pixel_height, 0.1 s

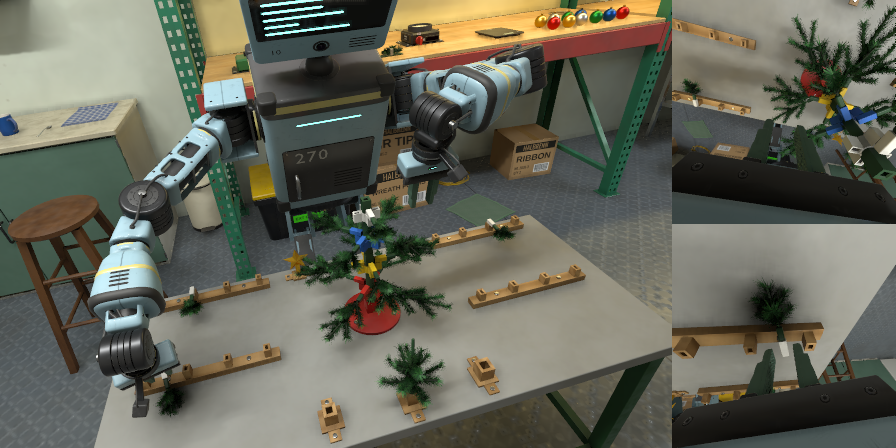R -450 701 512, -21 88 42, -89 1 -46, 26. L 147 446 733, -5 97 22, -97 1 -24, 30. Base. Camera 769, -5 56 83, 100 9 0

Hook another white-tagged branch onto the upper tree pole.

R159373063501501501500
